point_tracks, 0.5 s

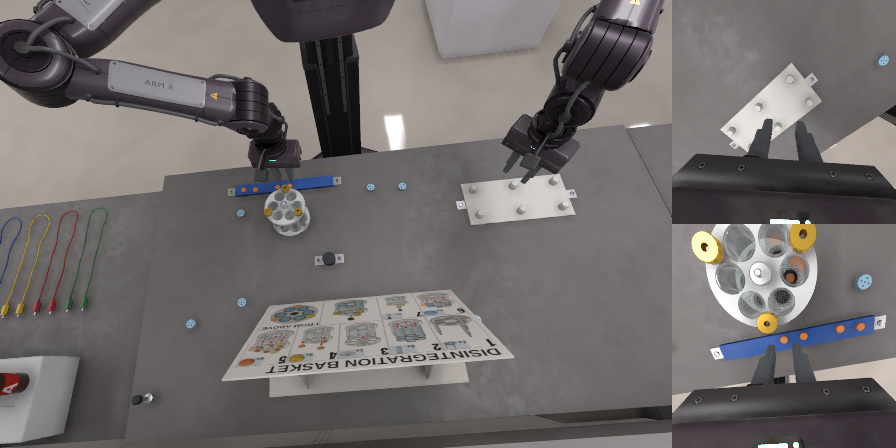R -130 -122 851, 8 39 92, -100 -1 9, 22. L 381 -109 703, 9 39 92, -74 -59 32, 30. Base. Camera 790, -9 -39 -92
0: (271.7, 146.7, 0.741)
1: (291.9, 175.0, 0.849)
2: (275.8, 175.1, 0.853)
10: (544.8, 134.4, 0.593)
11: (506.2, 164.4, 0.711)
12: (527.9, 177.3, 0.695)
base: (0.000, 0.000, 0.000)

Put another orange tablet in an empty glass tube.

0: (272.6, 149.0, 0.749)
1: (292.6, 176.8, 0.856)
2: (276.6, 176.9, 0.860)
10: (544.7, 134.3, 0.593)
11: (506.2, 164.4, 0.711)
12: (527.9, 177.2, 0.695)
